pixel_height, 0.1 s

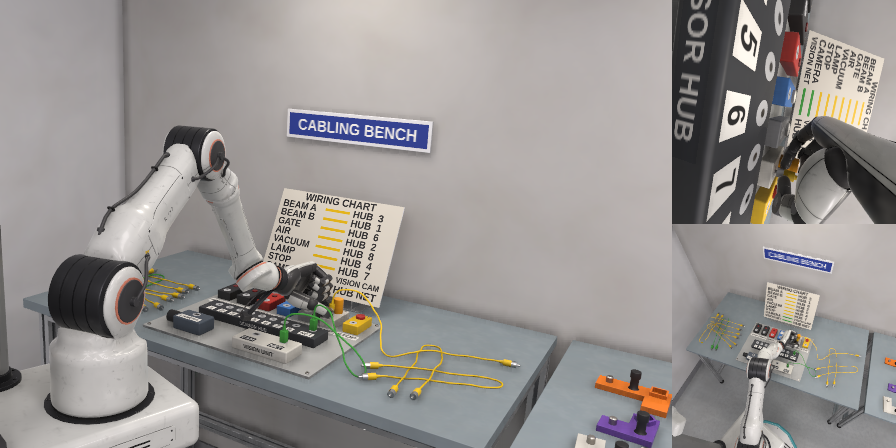R 30 622 1661, 87 50 1, 0 -2 100, 3, tips 22 49 154, 28 82 156, 9 64 89, -14 61 80, -31 59 72. Base. Camera 671, 1 22 97, 100 -6 0

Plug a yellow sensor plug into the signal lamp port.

R334309053500500500505t500496500i500503500m500500500r500500500l500501500 B500500500
